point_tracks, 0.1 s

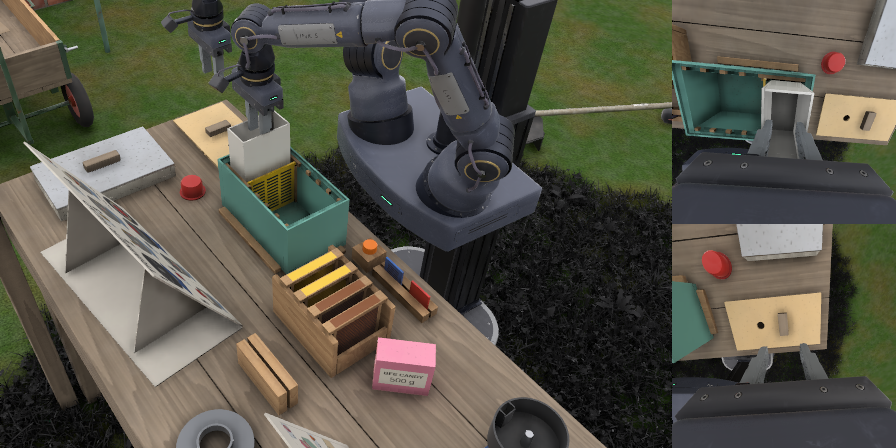R -281 -346 1556, -4 71 71, -61 -58 54, 45. L -155 -192 1373, -4 71 70, -62 -57 54, 33. Base. Camera 1049, 4 -71 -71
0: (207.2, 23.5, 1.471)
1: (219.3, 78.0, 1.538)
2: (204.9, 65.1, 1.573)
10: (255.7, 76.9, 1.289)
11: (250.8, 121.5, 1.387)
12: (265.4, 134.6, 1.359)
base: (0.000, 0.000, 0.000)

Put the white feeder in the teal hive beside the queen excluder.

10: (256.7, 93.7, 1.315)
11: (251.5, 136.0, 1.415)
12: (266.6, 149.9, 1.384)
